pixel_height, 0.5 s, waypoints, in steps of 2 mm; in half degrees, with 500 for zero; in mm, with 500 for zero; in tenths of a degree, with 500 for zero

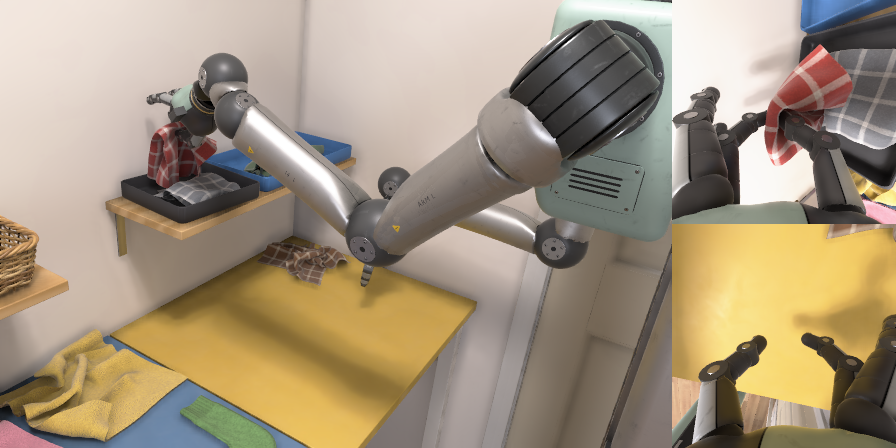R 126 646 1178, -16 99 3, 21 0 98, 40, tips 0 -30 145, 23 103 129, 0 28 146, -23 102 129. L -276 310 1074, -47 60 65, 50 79 -36, 0, tips 0 -1 143, 23 -78 145, 0 -18 144, -23 -78 145. Base. Camera 1549, 3 41 91, 100 -8 0

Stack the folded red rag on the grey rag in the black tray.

R366273452500500500499t500499500i500500500m500500500r500500500 L194153603488495490500t500483489i500500500m500527488r500499500 B500500500
